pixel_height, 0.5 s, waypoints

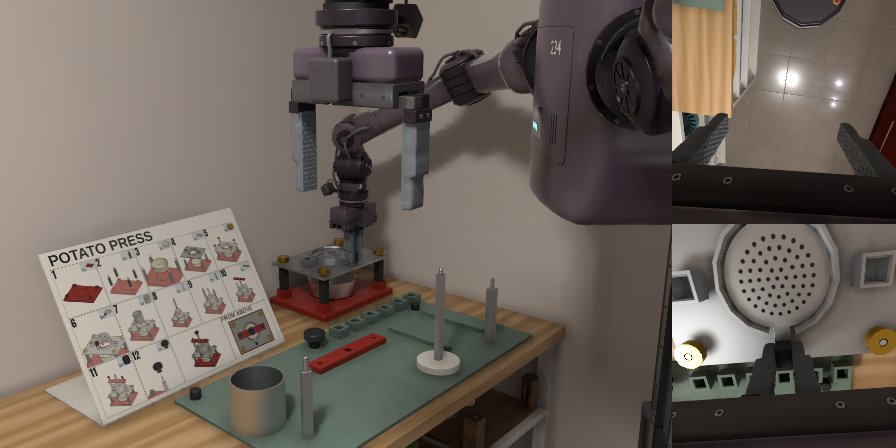R 35 491 1540, 0 100 0, 68 0 74, 15. L 17 132 622, 0 100 0, 77 0 -64, 110. Base. Camera 615, 0 26 97, 100 1 0

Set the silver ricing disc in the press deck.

R353258116501500500485 L356185483500500499500 B500501500
